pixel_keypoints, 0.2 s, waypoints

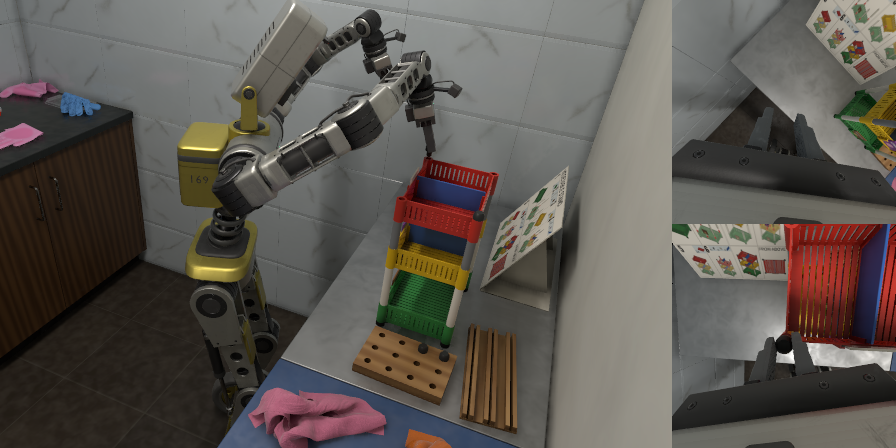R 243 -202 1386, 26 85 47, -12 51 -85, 22. L 158 -399 1624, 34 76 55, 16 53 -83, 30. Base. Camera 936, 9 -85 -52

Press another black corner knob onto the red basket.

R585317501593381495593386508 L540245500 B500500500
